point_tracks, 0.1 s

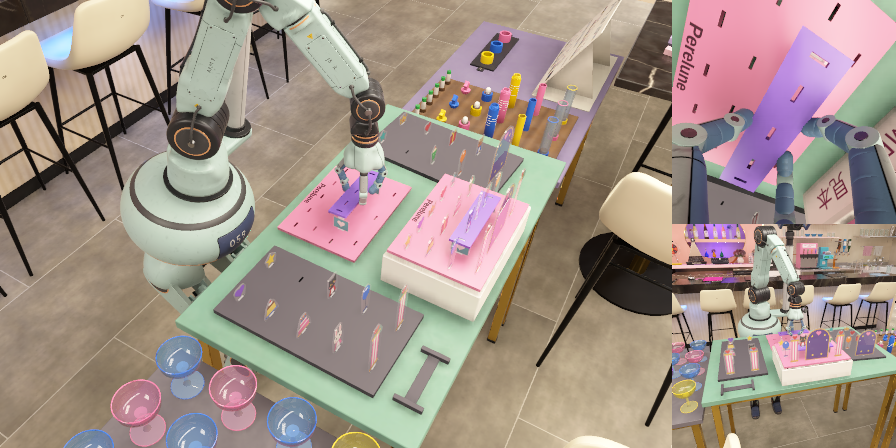R 61 -74 1440, -1 73 68, 86 36 -37, 47, tips 0 -42 147, 22 14 144, -22 14 145. Base. Camera 1019, 1 -72 -69
0: (363.2, 150.5, 1.358)
1: (348.7, 186.8, 1.452)
2: (373.4, 196.4, 1.428)
3: (0.000, -0.042, 0.147)
4: (0.022, 0.014, 0.144)
5: (-0.022, 0.014, 0.145)
base: (0.000, 0.000, 0.000)

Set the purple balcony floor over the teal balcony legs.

0: (363.2, 153.4, 1.365)
1: (351.6, 190.2, 1.457)
2: (370.6, 197.7, 1.438)
3: (0.000, -0.018, 0.140)
4: (0.019, -0.001, 0.140)
5: (-0.020, 0.000, 0.141)
